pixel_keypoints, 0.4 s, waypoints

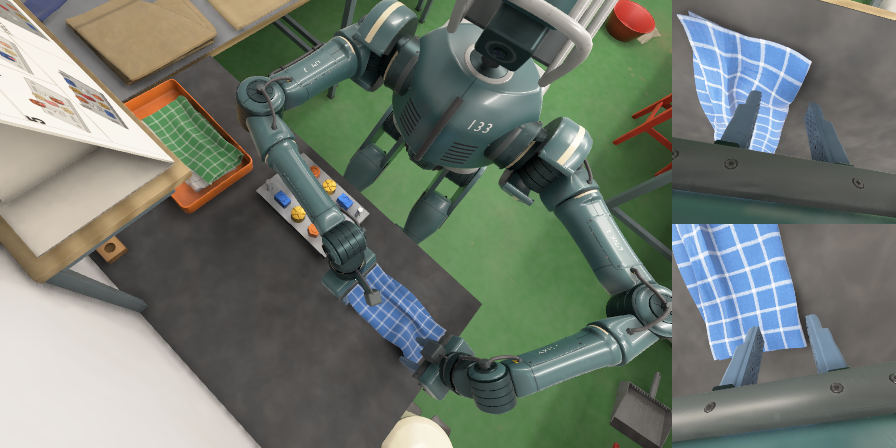R 37 147 765, 11 55 83, -71 63 -33, 44. L 165 271 735, -37 8 92, -70 63 -34, 45. Base. Camera 800, 16 -35 -92

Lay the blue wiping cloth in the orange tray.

R508567543 L610716550 B500500500
